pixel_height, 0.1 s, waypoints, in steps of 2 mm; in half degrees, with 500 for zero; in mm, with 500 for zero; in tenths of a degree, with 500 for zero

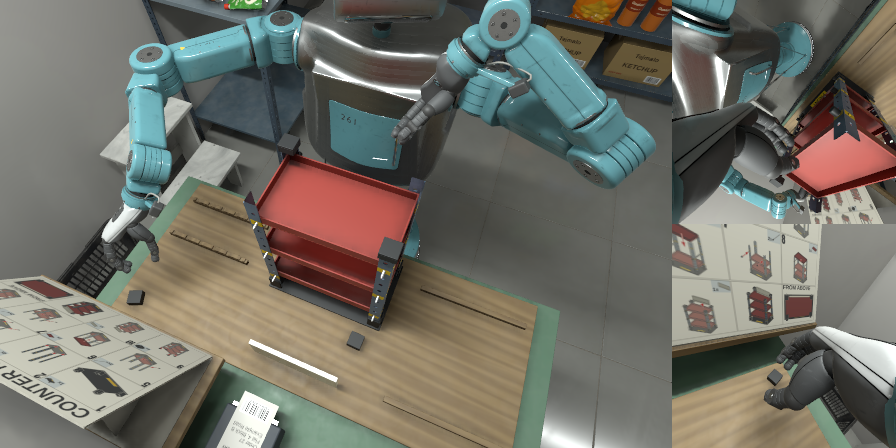R -422 778 370, 16 91 -37, -96 5 -29, 43, tips 15 18 124, 24 76 126, 6 76 126. L 112 525 488, -68 46 -57, 3 -77 -64, 16, tips 15 -31 125, 24 -62 125, 6 -62 125. Base. Camera 1785, -1 86 51, 100 1 0

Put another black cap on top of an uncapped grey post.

R129275473498517502499t500500500m501499500 L402133630500500499501t500501499i500500500m500500500 B500500500
